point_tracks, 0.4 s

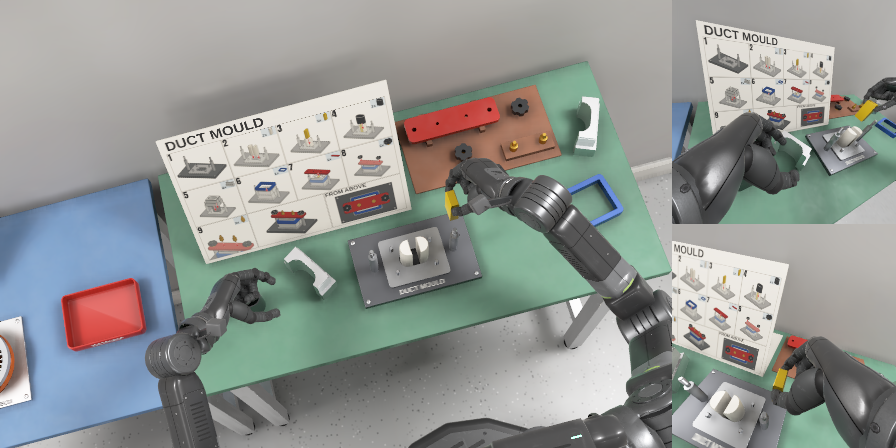R 211 -46 1588, -40 41 82, -26 -91 33, 16, tips 15 25 124, 15 66 125, 7 45 63, -10 42 56, -22 42 51. L -116 128 1566, 79 9 60, 16 92 -35, 27, tips 15 -17 125, 15 -76 126, 7 -43 74, -10 -40 66, -22 -39 60. Base. Camera 1641, -10 -34 -94
0: (488.3, 166.8, 1.489)
1: (455.4, 206.7, 1.582)
2: (449.4, 188.8, 1.594)
3: (0.015, 0.025, 0.124)
4: (0.015, 0.066, 0.125)
5: (0.007, 0.045, 0.063)
6: (-0.010, 0.042, 0.056)
7: (-0.022, 0.042, 0.051)
10: (210.2, 292.7, 1.494)
11: (271.6, 308.2, 1.557)
12: (268.0, 282.8, 1.574)
13: (0.015, -0.017, 0.125)
14: (0.015, -0.076, 0.126)
15: (0.007, -0.043, 0.074)
16: (-0.010, -0.040, 0.066)
17: (-0.022, -0.039, 0.060)
base: (0.000, 0.000, 0.000)

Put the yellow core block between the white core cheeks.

0: (449.0, 194.5, 1.438)
1: (415.8, 229.5, 1.534)
2: (412.7, 218.7, 1.541)
3: (0.016, 0.042, 0.120)
4: (0.017, 0.050, 0.120)
5: (0.007, 0.044, 0.064)
7: (-0.021, 0.041, 0.052)
10: (209.4, 292.9, 1.494)
11: (270.8, 308.4, 1.557)
12: (267.2, 283.0, 1.574)
17: (-0.021, -0.039, 0.060)
